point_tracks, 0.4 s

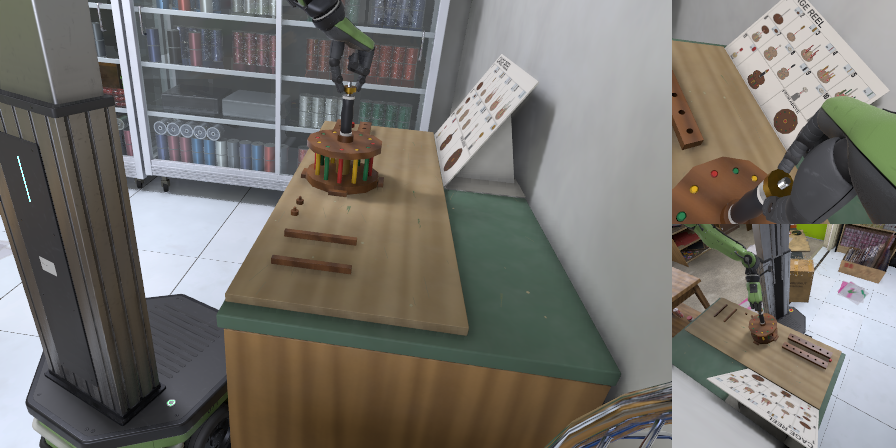R 30 -292 964, -3 88 48, 89 -19 41, 14, tips 16 26 124, 15 66 125, 6 45 63, -10 43 56. Base. Camera 1169, 7 -88 -48
0: (352.0, 22.6, 0.906)
1: (341.9, 85.0, 0.957)
2: (356.1, 83.9, 0.971)
3: (0.016, 0.026, 0.124)
4: (0.015, 0.066, 0.125)
5: (0.006, 0.045, 0.063)
6: (-0.010, 0.043, 0.056)
base: (0.000, 0.000, 0.000)

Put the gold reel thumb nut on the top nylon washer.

0: (351.8, 22.6, 0.906)
1: (341.3, 85.0, 0.957)
2: (356.9, 83.7, 0.972)
3: (0.002, 0.026, 0.124)
4: (0.029, 0.066, 0.125)
5: (0.006, 0.045, 0.067)
6: (-0.010, 0.042, 0.059)
base: (0.000, 0.000, 0.001)
